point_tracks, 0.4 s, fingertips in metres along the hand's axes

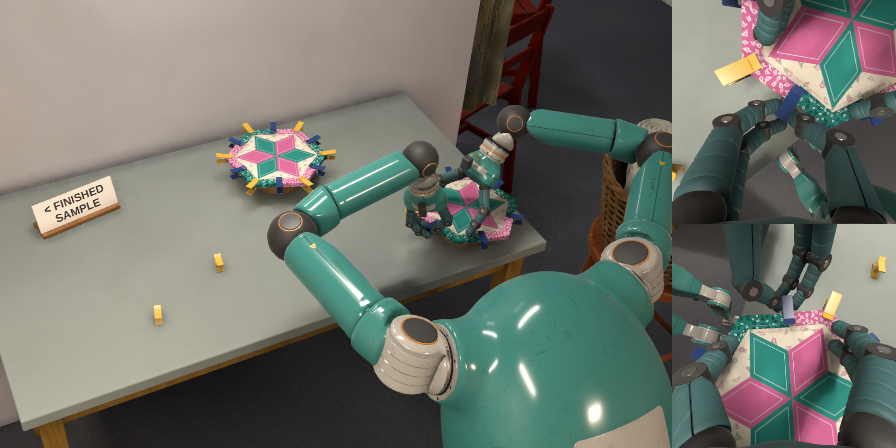R 247 -23 1981, -54 81 24, -66 -58 48, 103, tips 0 -61 146, 12 59 147, -12 59 146. L 200 11 1961, 16 58 80, 97 7 -25, 0, tips 0 9 145, 12 -10 147, -12 -4 145. Base. Camera 2182, 5 -74 -67
0: (481.8, 166.3, 1.953)
1: (470.5, 228.8, 1.952)
2: (429.5, 196.1, 2.011)
3 thumb: (0.000, -0.061, 0.146)
4 index: (0.012, 0.059, 0.147)
5 middle: (-0.012, 0.059, 0.146)
10: (424.1, 194.2, 1.865)
11: (433.4, 228.6, 1.959)
12: (424.1, 227.9, 1.963)
13 thumb: (0.000, 0.009, 0.145)
14 index: (0.012, -0.010, 0.147)
15 middle: (-0.012, -0.004, 0.145)
base: (0.000, 0.000, 0.000)

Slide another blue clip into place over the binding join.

0: (480.7, 172.2, 1.964)
1: (469.5, 234.2, 1.963)
2: (428.8, 201.7, 2.022)
3 thumb: (0.000, -0.060, 0.146)
4 index: (0.012, 0.060, 0.147)
5 middle: (-0.012, 0.059, 0.147)
10: (424.0, 194.0, 1.865)
11: (433.5, 228.4, 1.958)
12: (424.2, 227.8, 1.963)
13 thumb: (0.000, -0.002, 0.140)
14 index: (0.012, 0.002, 0.143)
15 middle: (-0.012, 0.000, 0.143)
